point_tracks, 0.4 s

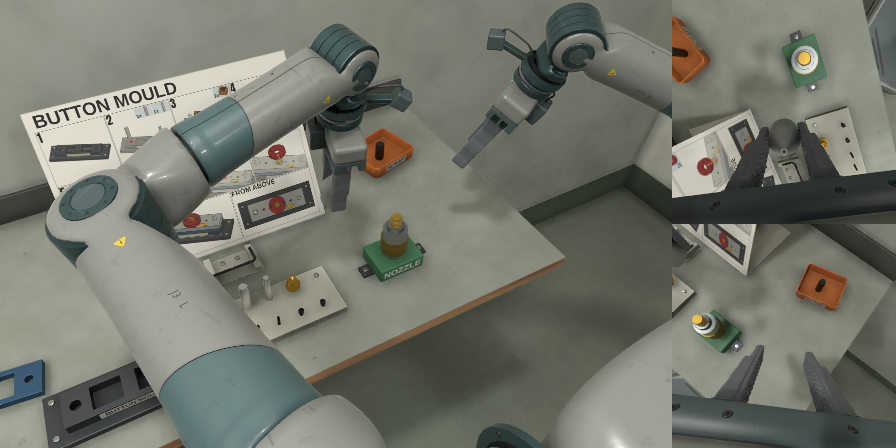R 234 -132 935, -35 47 81, 54 -61 58, 59. L -3 -53 877, -5 59 81, 25 79 -56, 41. Base. Camera 761, -1 -69 -72
0: (511.1, 103.1, 0.837)
1: (459.7, 159.9, 0.912)
2: (477.3, 136.0, 0.958)
10: (337.0, 138.8, 0.780)
11: (338.0, 205.3, 0.860)
12: (328.7, 177.1, 0.894)
base: (0.000, 0.000, 0.000)

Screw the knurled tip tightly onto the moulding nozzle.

0: (547.6, 80.6, 0.872)
1: (494.7, 135.2, 0.951)
2: (513.6, 114.5, 0.994)
10: (399.7, 136.8, 0.783)
11: (396.5, 200.1, 0.864)
12: (391.6, 191.7, 0.877)
